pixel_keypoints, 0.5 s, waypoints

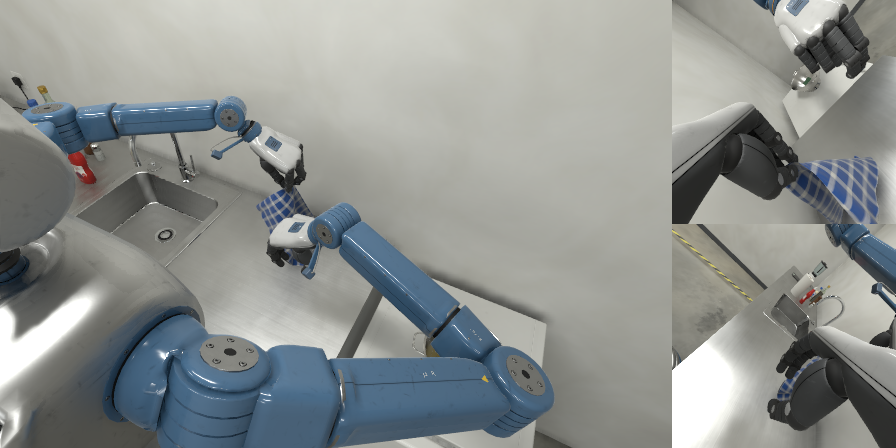R -116 111 1034, 0 58 81, -87 -40 29, 50, tips 21 31 176, 33 102 178, 9 102 178, -14 57 94, -30 55 85. L -141 -120 1170, 17 51 84, -89 -29 36, 0, tips 25 -47 175, 34 -65 176, 4 -63 175, -14 -61 80, -31 -60 72. Camera 1149, 3 -69 -72

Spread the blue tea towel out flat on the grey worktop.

R444510471464555475439538477t500500500i500500500m500500500r500500500l500500501 L447380438454415449461418449t500472490i494512495m502509494r500500500l501501500
